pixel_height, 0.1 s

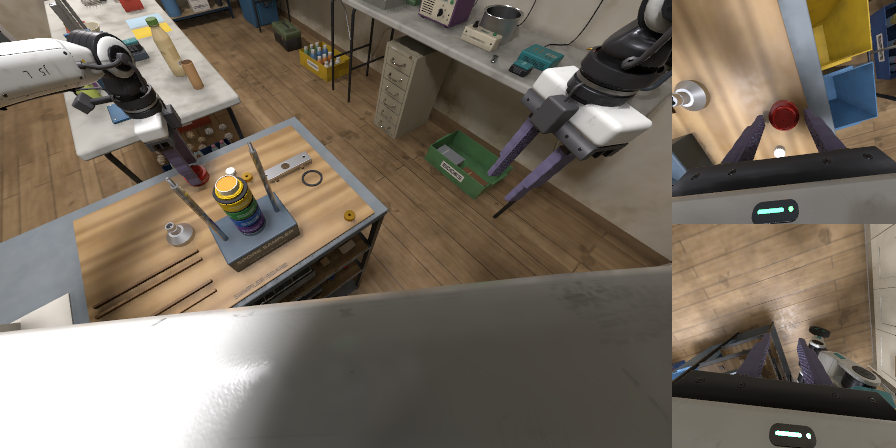R 317 323 275, 0 100 0, 18 0 -98, 50. L -378 439 416, 0 100 -1, -43 1 90, 74. Base. Head -6 60. Camera 485, 0 87 50, 100 0 0

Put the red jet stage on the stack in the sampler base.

R505181162500500500500 L194173030500500500500 B500500500
